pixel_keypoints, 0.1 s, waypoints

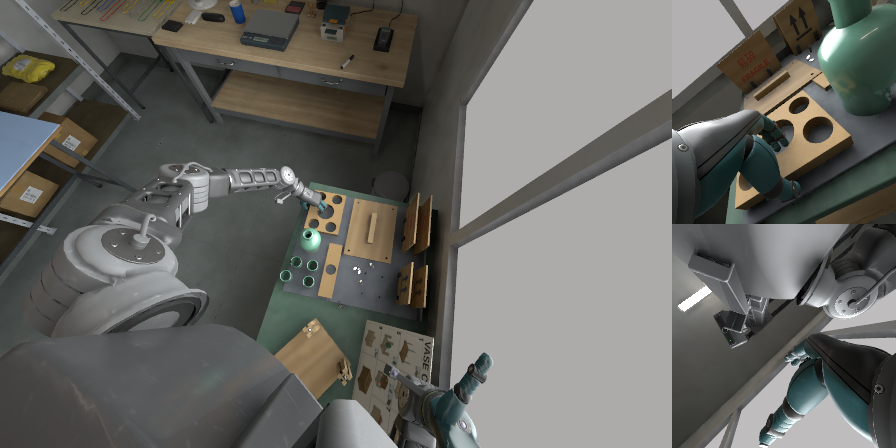R 181 207 249, 33 -83 -45, -31 35 -88, 96, tips 15 -12 123, 21 106 124, 4 106 125, -13 107 122. L -101 -67 1004, 1 36 93, -98 -19 8, 55, tips 15 -12 124, 24 -82 125, 6 -82 125, -10 -40 66. Base. Head 45 69. Camera 943, 0 -36 -93

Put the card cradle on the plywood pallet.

R603839495646706501683871498t500500500i500500500m500500500r500500500 L474458502470475502484479503t500500500i500500500r500500499 B500500500 E495499
